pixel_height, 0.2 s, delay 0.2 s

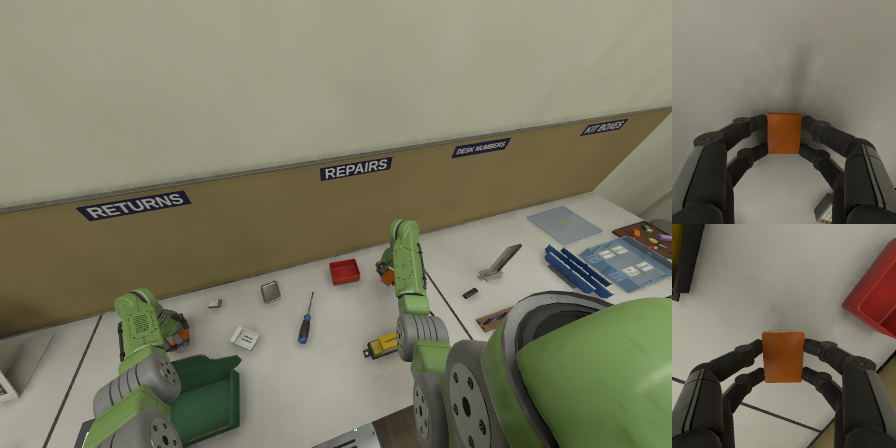R 214 769 479, 0 100 1, -72 -1 70, 39, tips 19 -28 146, 18 27 145, -18 26 145, -18 -29 146. L -560 857 283, 0 100 0, -48 0 88, 34, tips 18 25 146, 18 -25 146, -18 -25 146, -18 25 146. Base. Camera 870, 0 71 71, 100 0 0

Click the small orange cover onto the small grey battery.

R389274102500500500485t500522492i500470489m500469488r500531489 L180336012500500500482t500473489i500537483m500537483r500463483 B500500500
